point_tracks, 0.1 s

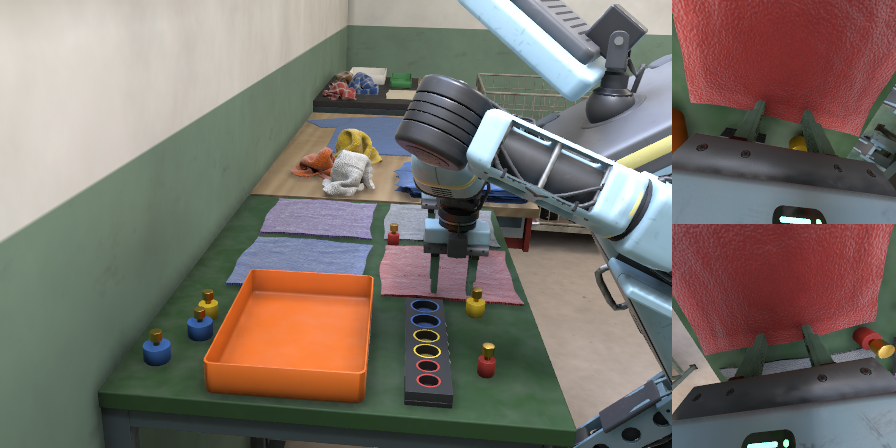R 231 39 1420, -4 96 27, -99 -7 9, 49. L 208 113 1210, -2 92 39, 99 6 -9, 51. Base. Camera 530, 2 -94 -33
0: (449.0, 185.7, 1.388)
1: (460.8, 242.5, 1.417)
2: (427.7, 240.2, 1.423)
10: (456.2, 224.4, 1.164)
11: (470.4, 287.0, 1.207)
12: (430.4, 284.5, 1.214)
base: (0.000, 0.000, 0.000)

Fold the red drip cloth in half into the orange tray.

0: (449.1, 186.5, 1.388)
1: (460.6, 243.2, 1.417)
2: (427.5, 240.9, 1.423)
10: (456.1, 225.2, 1.164)
11: (470.4, 287.8, 1.208)
12: (430.4, 285.2, 1.214)
